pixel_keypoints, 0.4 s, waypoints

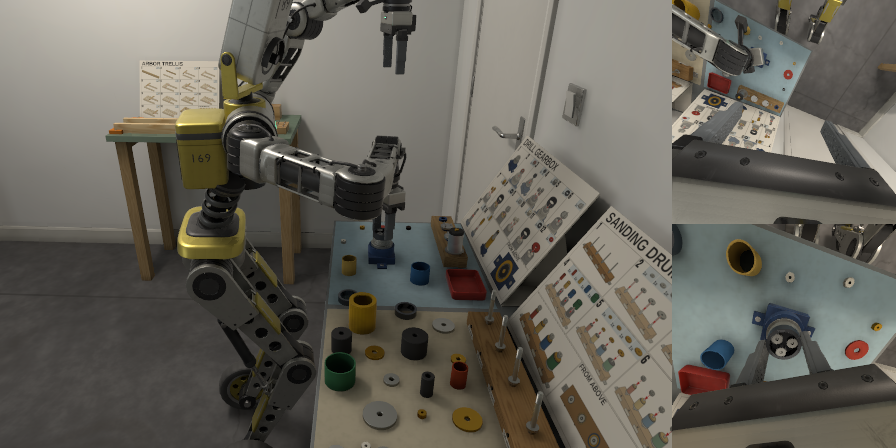R 116 17 1215, 0 90 43, -46 -38 80, 45. L 139 -382 1180, 0 90 43, -15 -42 89, 110. Base. Camera 613, 0 -90 -43

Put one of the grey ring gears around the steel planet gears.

R547442500553518497537500504 L559182500 B500500500
